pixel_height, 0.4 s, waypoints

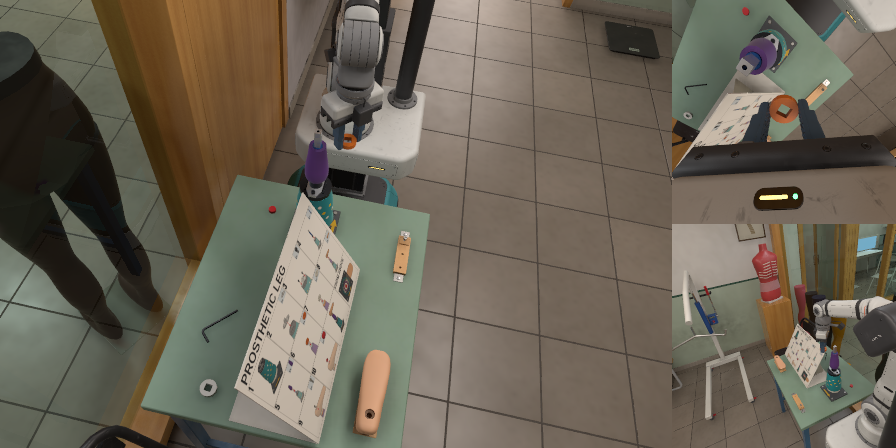R 72 741 716, 0 100 0, 84 0 55, 34. Base. Camera 1105, 5 82 56, 100 -6 0

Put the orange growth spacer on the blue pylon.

R317113392500516500466
